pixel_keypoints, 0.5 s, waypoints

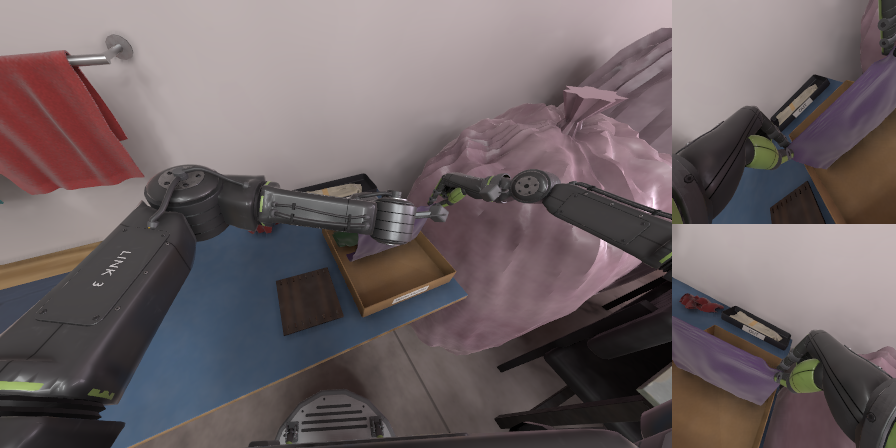R 275 -57 632, -34 52 78, -38 -84 39, 0, tips 15 39 125, 17 54 126, 6 45 63, -10 43 56, -22 42 51. L 68 2 567, -8 50 86, 16 86 -49, 0, tips 15 -39 125, 17 -52 126, 6 -45 63, -10 -43 56, -22 -42 51. Base. Head -3 46. Camera 1424, 0 -69 -72

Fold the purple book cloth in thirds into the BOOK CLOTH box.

R628442525597487521593478521t502522491i504478491m500500500r500500500l500500500 L537476528528522520526508526t502479492i504521491m500501501r500500500l501501501 B500500500 E500500
